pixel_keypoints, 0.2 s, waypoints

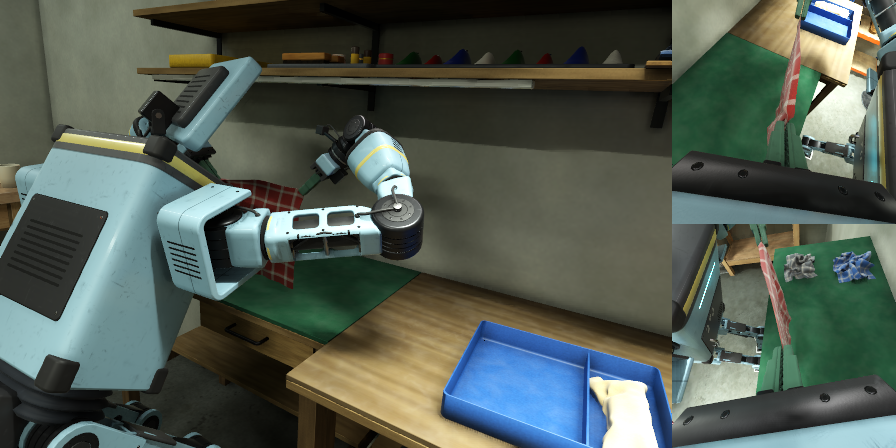R -80 -88 1107, -69 60 42, 35 -24 91, 2. L -331 -121 1188, 61 79 -3, -35 24 -91, 2. Base. Camera 513, 5 -96 -27

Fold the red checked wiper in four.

R502402499468450496472447502 L353382500375434497382432503
